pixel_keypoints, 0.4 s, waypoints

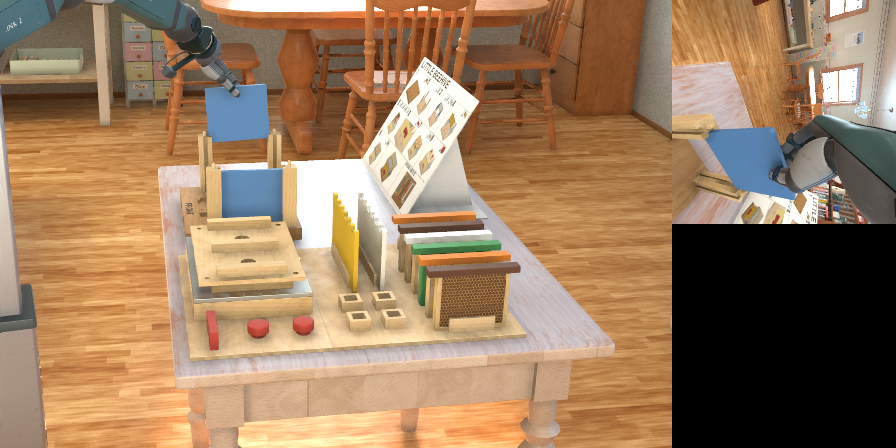R -219 -288 2206, 58 69 43, -20 -39 90, 3, tips 16 37 124, 24 54 126, 6 55 126. Base. Camera 804, 2 -93 -37

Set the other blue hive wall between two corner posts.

R364240501399305503399302500t504520492i497489496m499492496
